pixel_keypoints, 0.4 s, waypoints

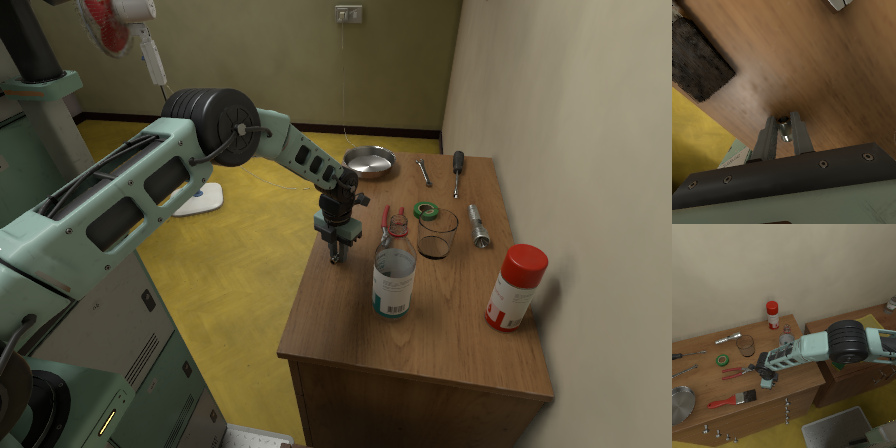R 6 79 942, 3 77 64, 80 37 -48, 20. Camera 679, -3 -77 -64

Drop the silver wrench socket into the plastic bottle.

R500485492496536491507544494
